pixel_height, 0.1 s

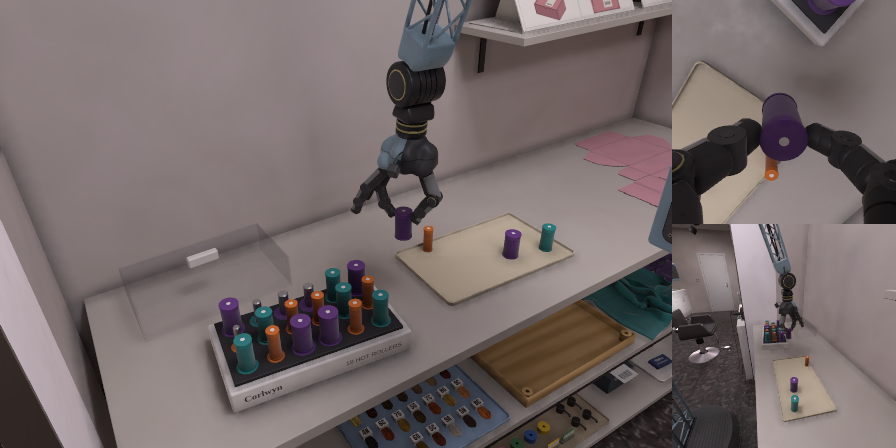R 114 550 950, -6 100 4, -88 -7 48, 32, tips 0 -29 175, 30 96 176, 0 26 178, -30 101 174. Camera 750, -3 52 86, 100 5 0

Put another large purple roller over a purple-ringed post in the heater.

R380217203500500500485t500511497i500499500m500484495r500500500
